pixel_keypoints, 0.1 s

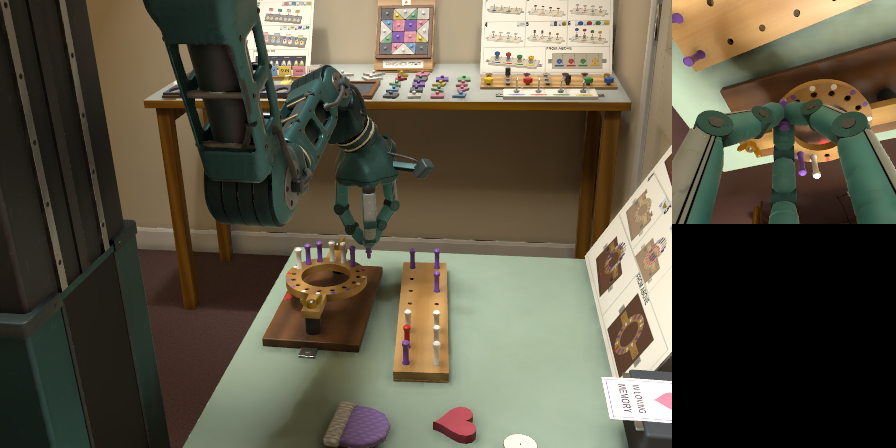R 49 19 1171, 5 92 40, -84 25 -48, 1, tips 0 -8 151, 8 4 152, -8 5 151. Base. Camera 595, -5 -92 -40

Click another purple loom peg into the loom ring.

R520406495531513499514523491t500518489i476486481m523486482 B500500500
